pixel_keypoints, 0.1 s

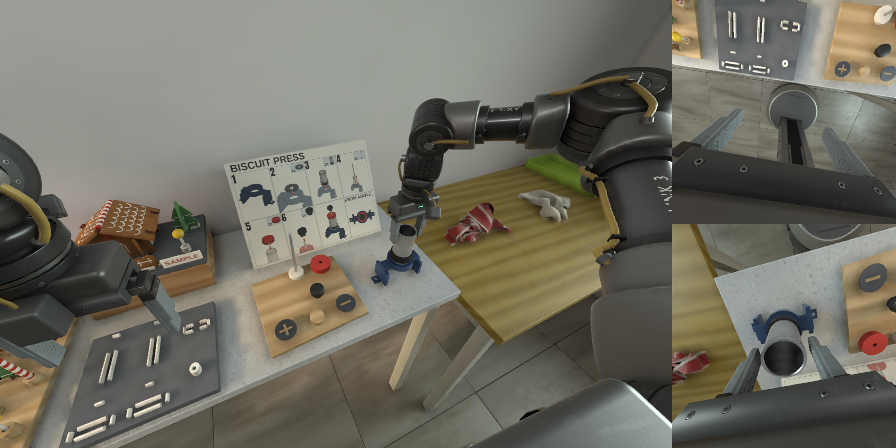R 184 27 659, 0 77 64, -92 25 -30, 65. L -257 131 290, 0 77 64, 95 -20 24, 110. Base. Camera 1440, 0 -77 -64

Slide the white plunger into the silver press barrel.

R577456498581507499555519498 L199566501 B500500500
